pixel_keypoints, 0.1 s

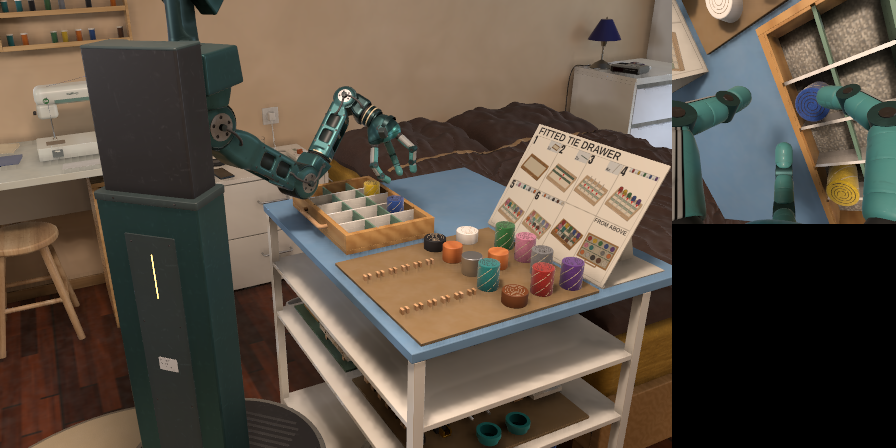R 172 -141 1773, 39 91 15, -76 23 60, 67, tips 0 -41 152, 36 21 152, -37 21 152. Base. Camera 724, -3 -92 -39

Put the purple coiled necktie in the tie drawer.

R545357499576411497548426500t500499499i501500500m499500501 B500500500
